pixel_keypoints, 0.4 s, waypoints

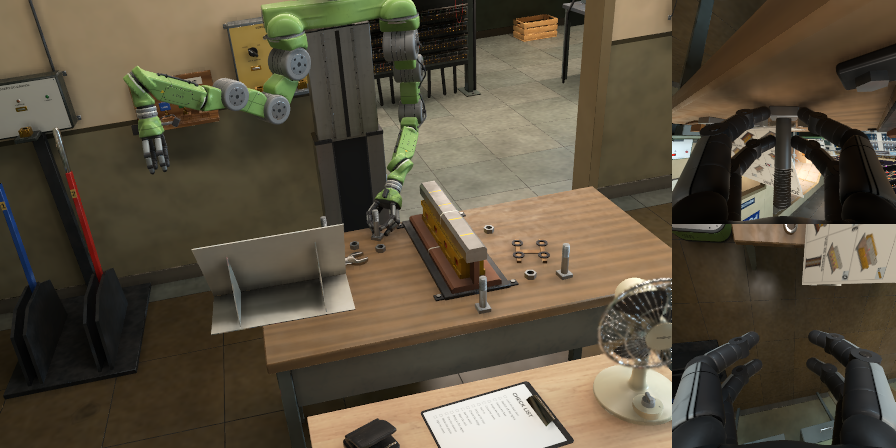R -537 -177 1900, 15 95 29, 15 27 -95, 54, tips 18 -35 147, 18 35 147, -18 35 147, -18 -35 147. L 148 17 2149, -32 89 -32, 87 15 -47, 29, tips 19 22 147, 18 -23 147, -18 -16 145, -18 15 145. Base. Camera 1099, -12 -87 -48

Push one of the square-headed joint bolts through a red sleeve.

R315354500325410498322416502t500500500i500500500m500500500r500500500 L552461500545507503538505497t500466481i500547470m500540473r500461473 B500500500
